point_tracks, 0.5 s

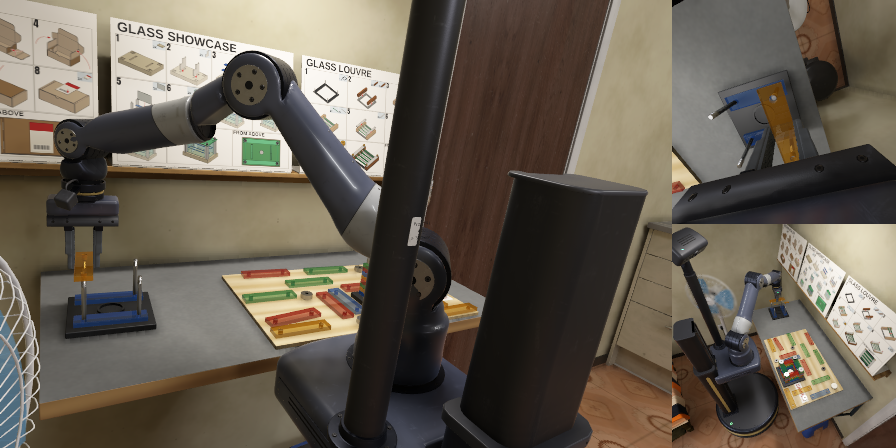R -466 68 841, -14 96 26, -88 0 -48, 29. Base. Camera 463, 14 -96 -26
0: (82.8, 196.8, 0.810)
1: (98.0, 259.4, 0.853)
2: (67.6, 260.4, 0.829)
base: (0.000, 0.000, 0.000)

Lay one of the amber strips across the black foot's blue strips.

0: (82.7, 220.4, 0.822)
1: (94.6, 281.1, 0.862)
2: (70.8, 282.4, 0.843)
